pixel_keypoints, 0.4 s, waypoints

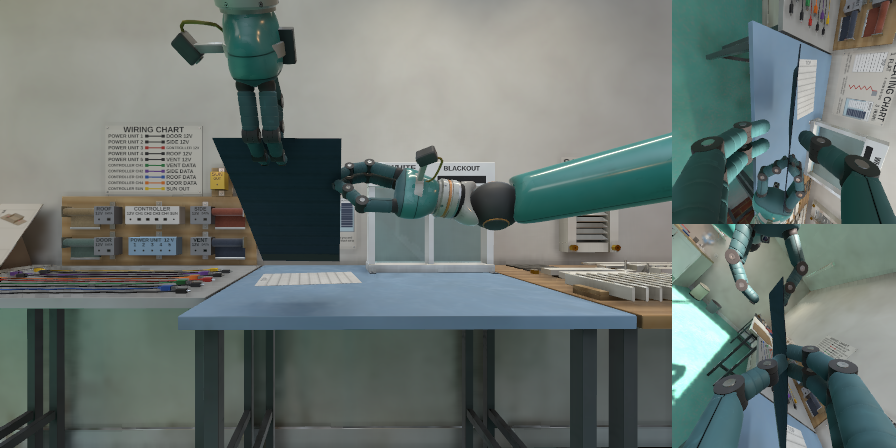R 10 -65 417, -98 -16 13, 21 -78 60, 0, tips 0 -3 144, 12 8 146, -12 8 146. L -85 -109 357, 0 69 72, -1 -72 69, 31, tips 0 25 146, 12 -23 146, -12 -23 146. Base. Head 0 0. Camera 982, 0 -100 0

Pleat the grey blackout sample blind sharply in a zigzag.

R580455500504448496506432503t500530478i500476486m500476486 L411191439438350456430379438t500500500i500500500m500500500 B500500500
